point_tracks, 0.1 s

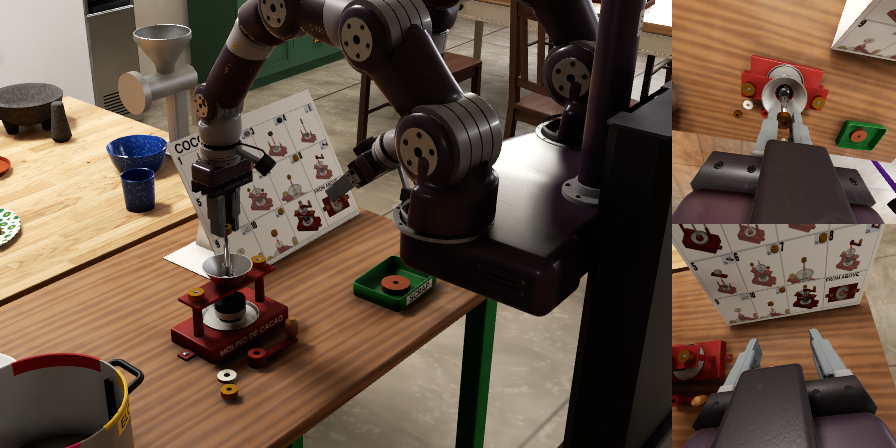R 20 -73 1769, -57 43 70, 61 -36 71, 70. L -189 3 1561, -1 89 45, 64 -34 69, 20. Base. Camera 1786, 0 -89 -45
0: (383.1, 155.7, 1.685)
1: (331.0, 193.2, 1.737)
2: (358.9, 177.9, 1.801)
10: (220.4, 159.5, 1.506)
11: (232.2, 220.5, 1.574)
12: (215.1, 228.6, 1.547)
base: (0.000, 0.000, 0.000)

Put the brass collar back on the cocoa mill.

0: (383.1, 155.7, 1.686)
1: (331.0, 193.1, 1.737)
2: (358.9, 178.0, 1.802)
10: (221.3, 162.3, 1.508)
11: (231.3, 223.9, 1.574)
12: (217.8, 230.4, 1.552)
